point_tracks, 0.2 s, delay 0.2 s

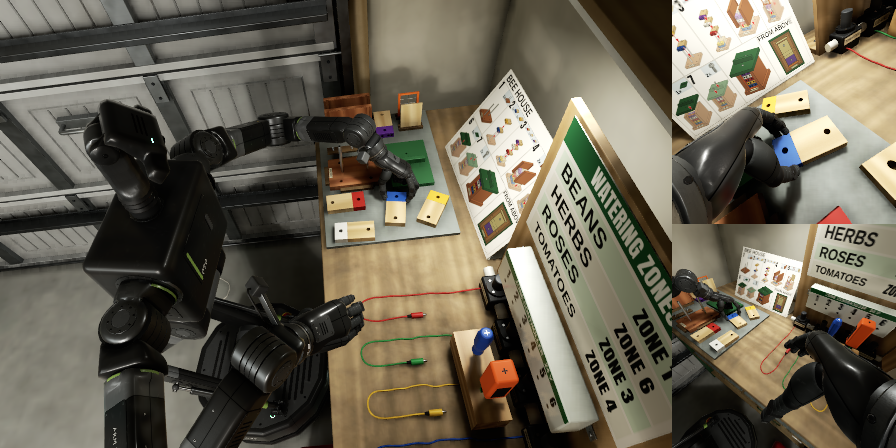R -23 166 817, -8 12 99, 94 -32 11, 96, tips 15 -12 123, 21 106 124, 4 106 125, -13 107 122, -28 104 102. L 175 -79 1242, 6 80 60, -99 -5 16, 50, tips 15 -14 125, 23 -79 125, 6 -79 125, -10 -40 60, -21 -40 54. Base. Camera 1015, -9 -57 -81
0: (326.3, 317.1, 0.698)
1: (293.4, 321.4, 0.810)
2: (351.3, 300.5, 0.823)
3: (0.015, -0.012, 0.123)
4: (0.021, 0.106, 0.124)
5: (0.004, 0.106, 0.125)
6: (-0.013, 0.107, 0.122)
7: (-0.028, 0.104, 0.102)
10: (397.0, 158.4, 1.170)
11: (383.5, 195.0, 1.248)
12: (408.0, 195.9, 1.237)
13: (0.015, -0.014, 0.125)
14: (0.023, -0.079, 0.125)
15: (0.006, -0.079, 0.125)
16: (-0.010, -0.040, 0.060)
17: (-0.021, -0.040, 0.054)
base: (0.000, 0.000, 0.000)

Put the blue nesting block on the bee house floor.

10: (394.5, 145.2, 1.134)
11: (384.7, 184.6, 1.208)
12: (404.7, 183.7, 1.203)
13: (0.018, -0.048, 0.116)
14: (0.022, -0.061, 0.123)
15: (0.006, -0.062, 0.120)
16: (-0.011, -0.041, 0.056)
17: (-0.021, -0.041, 0.052)
